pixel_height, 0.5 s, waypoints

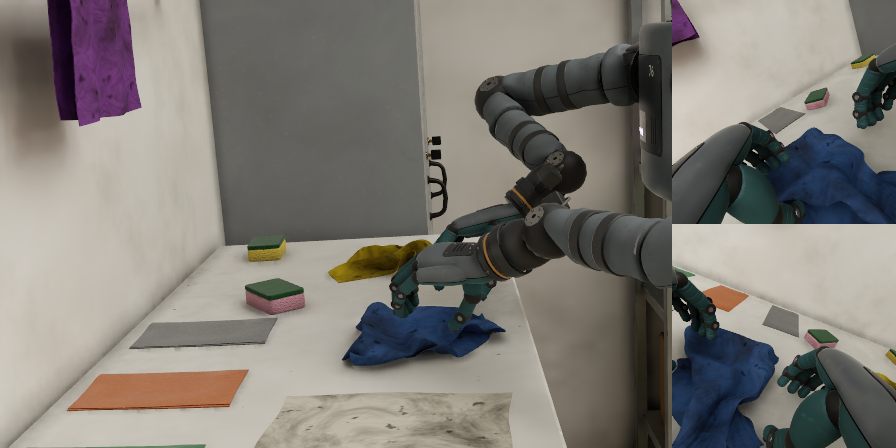R 152 350 1244, -32 92 -25, -93 -25 25, 46, tips 15 16 124, 21 77 126, 4 77 125, -12 78 122, -27 80 109. L 99 343 1113, -23 88 42, 82 41 -39, 46, tips 15 -16 124, 21 -78 125, 4 -77 125, -12 -77 121, -28 -79 109. Camera 401, -2 19 98, 100 8 0

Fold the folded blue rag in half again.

R460305028495497508499t500500500i500500500m499501500r500500500l500500500 L433327034509502506501t500500500m500500500r500501500l500501500
